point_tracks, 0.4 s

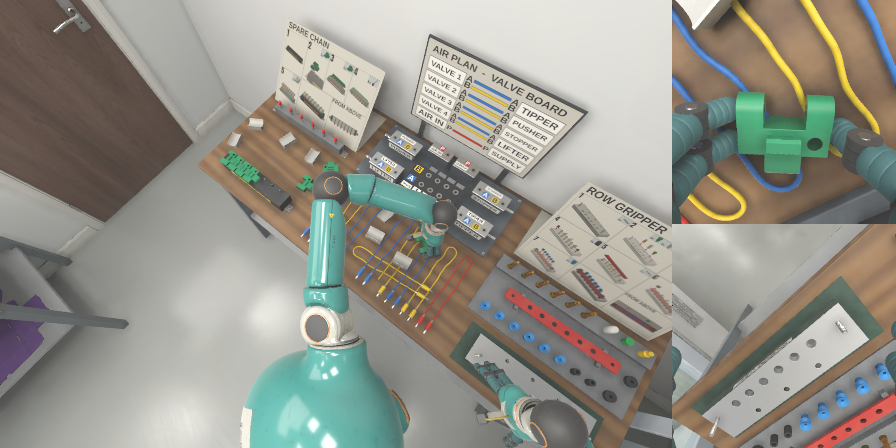R 347 388 706, 6 36 93, -18 -91 36, 126, tips 0 -75 146, 12 74 147, -12 74 147. L 291 63 1060, 5 37 93, -22 -90 38, 53, tips 0 36 146, 12 -35 147, -12 -35 147. Base. Camera 1905, -6 -36 -93
0: (520.9, 411.6, 0.594)
1: (507.2, 440.4, 0.680)
2: (483.0, 365.5, 0.733)
3: (0.000, -0.075, 0.146)
4: (0.012, 0.074, 0.147)
5: (-0.012, 0.074, 0.147)
10: (432.1, 229.2, 0.949)
11: (420.3, 232.0, 1.074)
12: (427.6, 252.7, 1.047)
13: (0.000, 0.036, 0.146)
14: (0.012, -0.035, 0.147)
15: (-0.012, -0.035, 0.147)
base: (0.000, 0.000, 0.000)

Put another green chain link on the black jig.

10: (433.3, 226.2, 0.931)
11: (422.1, 232.0, 1.053)
12: (427.6, 247.7, 1.032)
13: (0.000, 0.007, 0.137)
14: (0.012, -0.012, 0.141)
15: (-0.012, -0.012, 0.141)
